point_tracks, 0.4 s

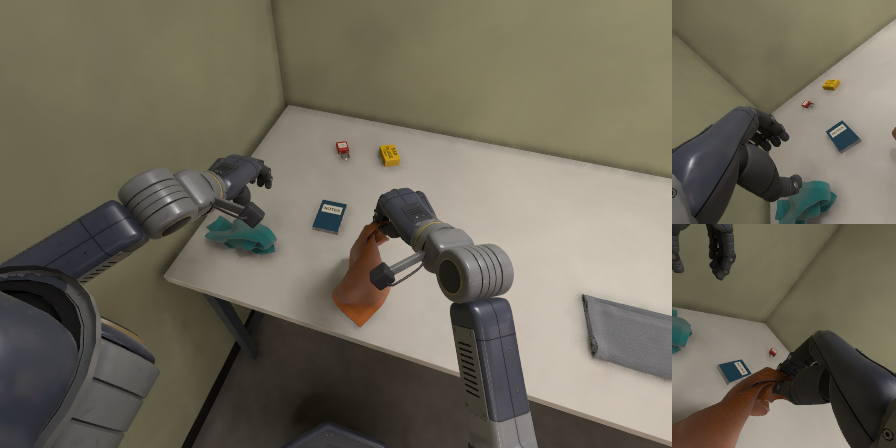R 86 -1 617, -16 20 97, -30 -94 15, 0, tips 14 38 126, 22 53 126, 4 52 126, -12 47 122, -28 49 109. L -148 -50 629, 10 35 93, -30 90 -31, 49, tips 14 -15 124, 21 -79 126, 4 -79 125, -13 -79 122, -27 -82 109. Base. Head 18 52. Camera 738, 0 -61 -79
0: (404.4, 205.9, 0.501)
1: (382.7, 227.3, 0.616)
2: (379.3, 217.2, 0.619)
3: (0.014, 0.038, 0.126)
4: (0.022, 0.053, 0.126)
5: (0.004, 0.052, 0.126)
6: (-0.012, 0.047, 0.122)
7: (-0.028, 0.049, 0.109)
10: (233.2, 163.8, 0.518)
11: (250.7, 212.7, 0.618)
12: (264.1, 180.9, 0.640)
13: (0.014, -0.015, 0.124)
14: (0.021, -0.079, 0.126)
15: (0.004, -0.079, 0.125)
16: (-0.013, -0.079, 0.122)
17: (-0.027, -0.082, 0.109)
base: (0.000, 0.000, 0.000)
head: (0.315, 0.909)

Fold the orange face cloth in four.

0: (420.8, 194.1, 0.453)
1: (397.9, 223.4, 0.566)
2: (394.7, 212.2, 0.570)
3: (0.019, 0.073, 0.110)
4: (0.019, 0.033, 0.118)
5: (0.005, 0.044, 0.121)
6: (-0.012, 0.046, 0.122)
7: (-0.027, 0.049, 0.109)
10: (233.2, 163.8, 0.518)
11: (250.5, 212.8, 0.618)
12: (264.0, 180.9, 0.640)
13: (0.015, -0.015, 0.124)
14: (0.021, -0.078, 0.126)
15: (0.004, -0.078, 0.125)
